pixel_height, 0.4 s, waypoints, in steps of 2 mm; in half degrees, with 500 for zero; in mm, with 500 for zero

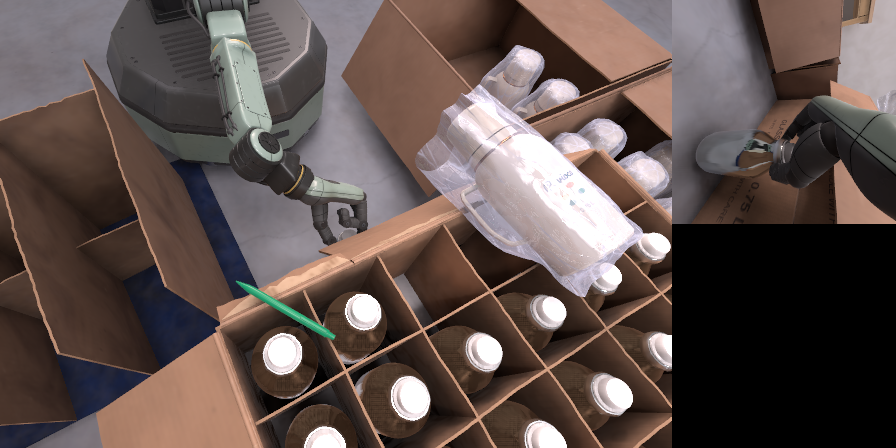R 86 660 310, 33 74 -58, 87 0 50, 24, tips 19 25 148, 20 82 150, 8 54 75, -14 51 68. Camera 856, 8 88 46, 100 -9 0

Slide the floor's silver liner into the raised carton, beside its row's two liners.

R343220117500500500484t502522495i503478494m500500500r500500500
